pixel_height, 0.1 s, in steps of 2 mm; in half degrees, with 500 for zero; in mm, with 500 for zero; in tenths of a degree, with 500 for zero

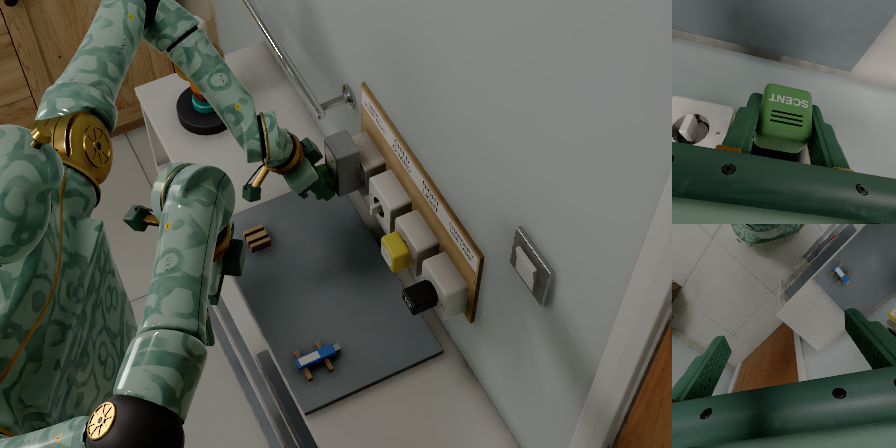R -179 1192 730, 0 100 0, 13 0 99, 110. L -59 1541 1173, 44 87 21, -44 0 90, 41. Base. Camera 2507, -2 82 58, 100 2 0

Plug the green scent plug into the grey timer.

R217294658500500500500 L327179483501500498490 B500500500
